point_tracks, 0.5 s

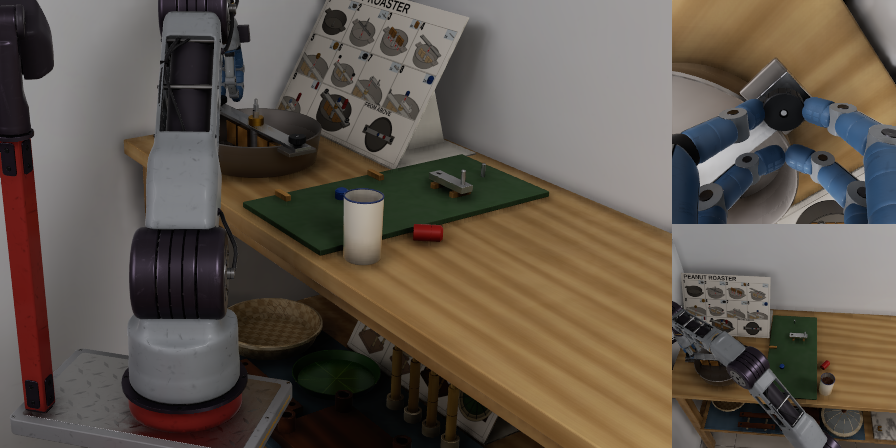R -208 -247 2065, 6 92 39, 11 -40 91, 24, tips 18 -20 147, 18 20 146, -18 8 143, -18 -7 142. Camera 656, 2 -92 -38
0: (220.5, 32.6, 2.018)
1: (224.4, 97.7, 2.045)
2: (229.0, 91.2, 2.085)
3: (0.018, -0.020, 0.147)
4: (0.018, 0.020, 0.146)
5: (-0.018, 0.008, 0.143)
6: (-0.018, -0.007, 0.142)

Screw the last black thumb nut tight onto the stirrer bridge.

0: (216.8, 33.8, 2.013)
1: (211.7, 97.3, 2.048)
2: (226.9, 96.2, 2.057)
3: (0.018, -0.013, 0.145)
4: (0.018, 0.013, 0.145)
5: (-0.018, 0.014, 0.145)
6: (-0.018, -0.013, 0.145)
